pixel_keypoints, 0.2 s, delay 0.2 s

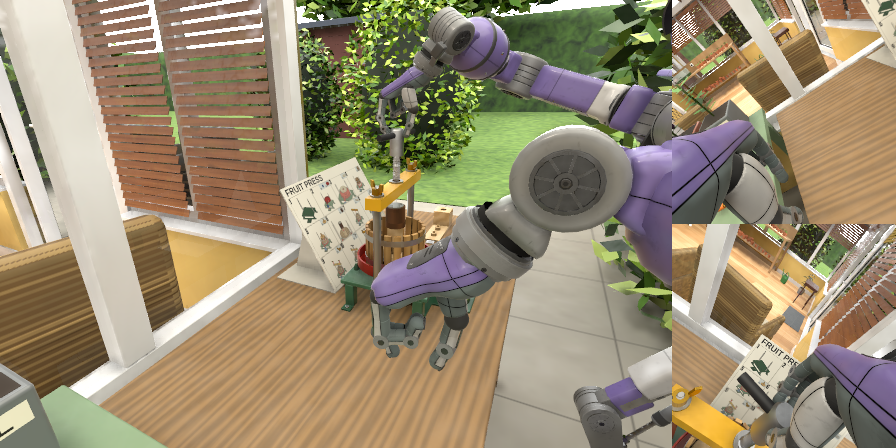R 137 -209 854, 4 93 36, -88 -13 45, 24, tips 16 26 124, 24 65 125, 6 66 125, -10 43 56. L 80 130 388, 4 93 37, 91 11 -39, 18, tips 15 -24 124, 15 -69 125, 7 -44 74, -10 -40 66. Base. Camera 529, -4 -93 -37

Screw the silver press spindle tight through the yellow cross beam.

R560286506566370510553369502t502519495i498490497m500490496r500500500 L581529499598695497557680501t500500500i500500500m500500500r500500499 B500500500
